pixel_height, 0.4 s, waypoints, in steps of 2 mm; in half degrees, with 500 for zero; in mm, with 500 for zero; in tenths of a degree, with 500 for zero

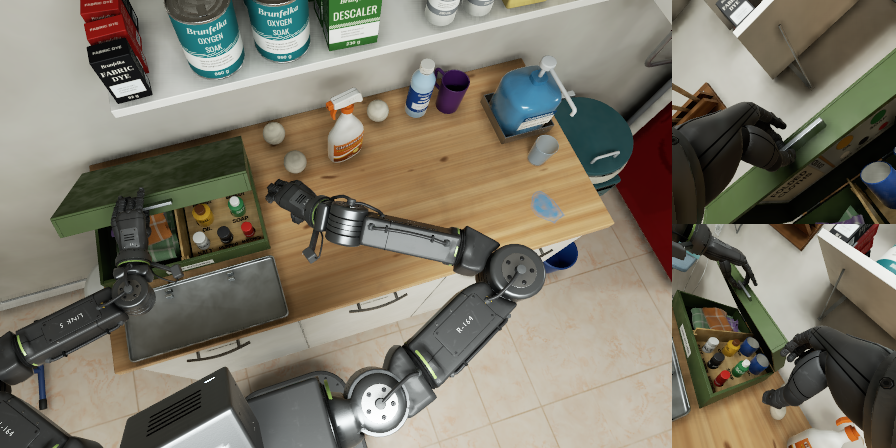R -102 886 383, -27 94 22, -74 -35 58, 53, tips 13 7 105, 18 72 105, 3 72 105, -10 73 102, -23 72 93. L -402 908 391, -14 64 76, 12 77 -63, 20, tips 12 -31 103, 17 -80 107, 3 -47 105, -10 -60 102, -23 -75 92. Base. Camera 2077, 1 93 37, 100 -1 0

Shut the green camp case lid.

R283208595500500500499t500500500i500500500m500500500r500500500l499503499 L151225569514497503485t501494498i500500500m500506497r500499500l500500500 B500500500
